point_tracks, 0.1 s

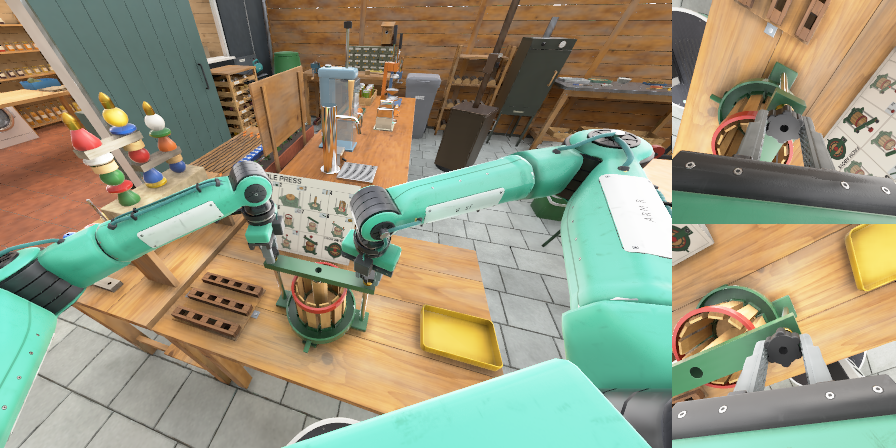R 75 122 527, 6 67 74, 87 33 -37, 35. L -167 74 584, 0 74 67, -2 -67 74, 35. Base. Camera 694, 0 -74 -67
0: (370.1, 244.2, 0.438)
1: (356.4, 270.0, 0.537)
2: (378.0, 279.8, 0.517)
10: (260.2, 216.4, 0.503)
11: (272.7, 243.5, 0.604)
12: (268.8, 259.8, 0.563)
base: (0.000, 0.000, 0.000)

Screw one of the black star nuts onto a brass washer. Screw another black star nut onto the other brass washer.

0: (369.8, 245.7, 0.442)
1: (358.1, 272.0, 0.538)
2: (375.6, 279.9, 0.522)
10: (260.4, 217.0, 0.504)
11: (272.6, 245.4, 0.602)
12: (269.3, 258.7, 0.568)
